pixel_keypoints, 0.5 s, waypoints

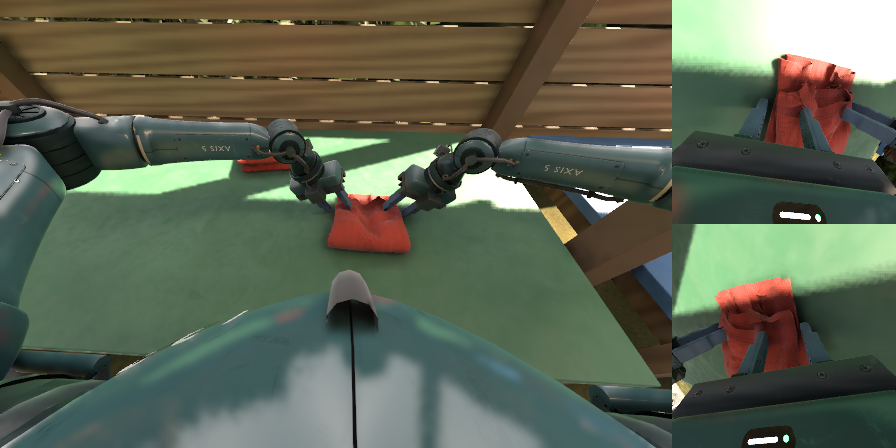R 147 -36 543, -42 41 81, 90 28 33, 45. L 3 -45 553, 44 48 76, 89 -16 -42, 45. Base. Head 3 52. Camera 437, 0 -62 -78

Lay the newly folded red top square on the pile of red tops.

R598440516549473514571485513 L476426506 B500500500
